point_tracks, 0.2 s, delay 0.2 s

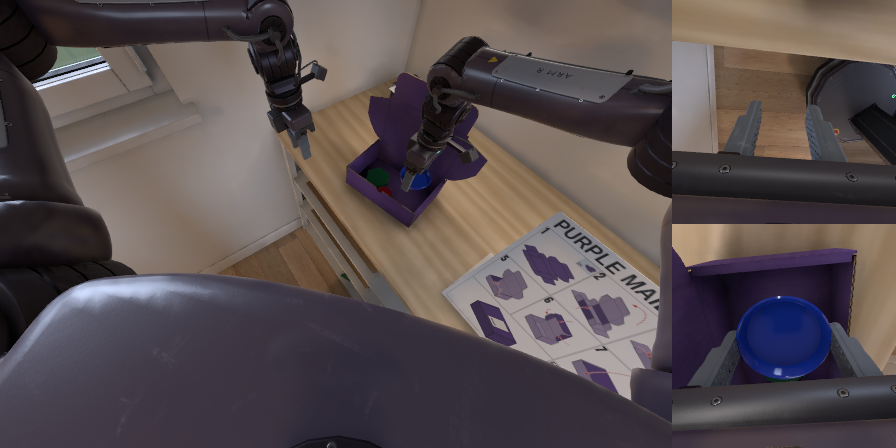R 211 -127 645, 0 46 89, -68 65 -34, 79. L -85 -186 593, 10 49 87, 57 69 -45, 40. Base. Camera 630, 0 -47 -88
0: (430.1, 141.0, 0.539)
1: (424.6, 164.9, 0.662)
2: (403.5, 186.6, 0.628)
10: (286.5, 101.8, 0.489)
11: (306.3, 153.9, 0.579)
12: (294.0, 140.5, 0.606)
base: (0.000, 0.000, 0.000)

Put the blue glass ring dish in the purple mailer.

0: (425.3, 153.2, 0.578)
1: (420.9, 173.7, 0.701)
2: (401.1, 194.3, 0.668)
10: (286.3, 101.8, 0.489)
11: (306.2, 153.9, 0.579)
12: (293.9, 140.5, 0.606)
